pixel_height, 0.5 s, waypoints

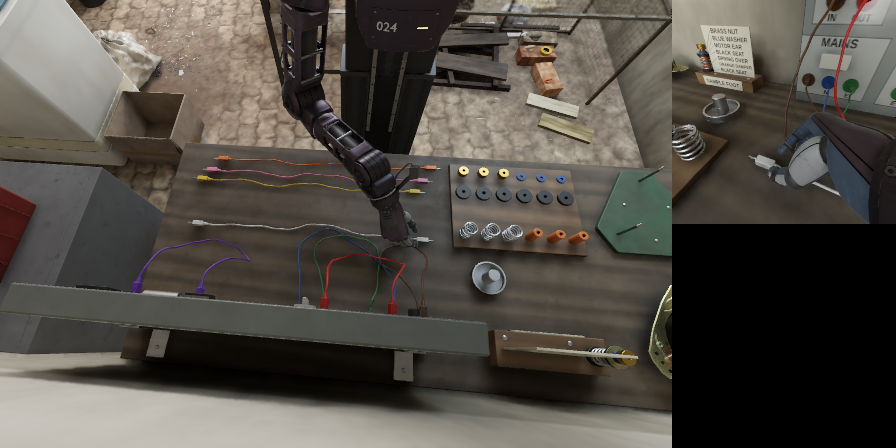R 168 710 243, 61 79 -6, -10 0 -100, 10, tips 12 23 104, 13 55 106, 6 36 62, -8 34 56, -18 33 50. Base. Camera 739, -2 93 36, 100 3 0

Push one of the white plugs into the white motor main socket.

R417239007500500502491t500505500i500492500m500500500r500500499l499500499 B500499500
